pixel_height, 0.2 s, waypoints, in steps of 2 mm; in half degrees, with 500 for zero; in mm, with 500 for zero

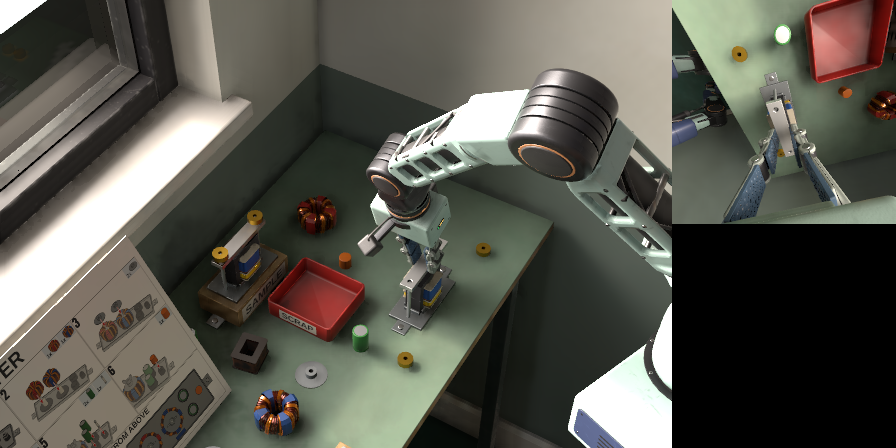R 104 1251 1118, 16 95 27, -85 -1 53, 21. Camera 2120, -2 72 69, 100 3 0

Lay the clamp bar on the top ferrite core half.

R422258432500500500491
